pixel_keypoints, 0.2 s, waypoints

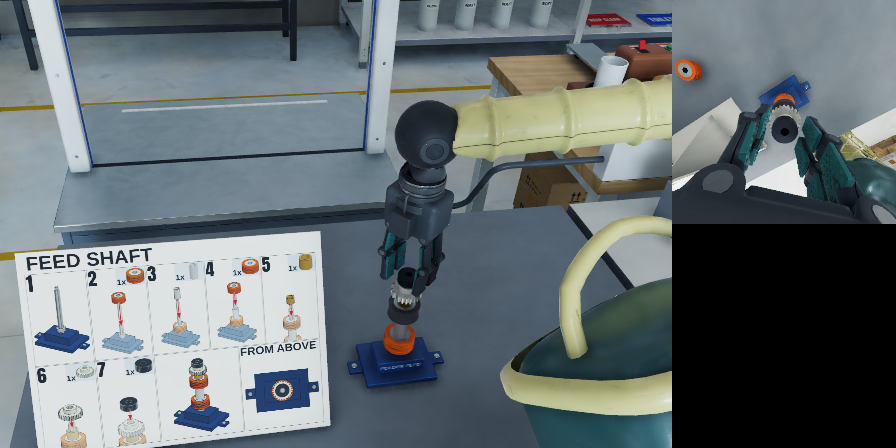R 109 69 962, -4 79 61, 79 40 -47, 43. Base. Camera 850, 4 -79 -61

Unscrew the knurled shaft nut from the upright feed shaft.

R581471499559549505584586493 B500500500
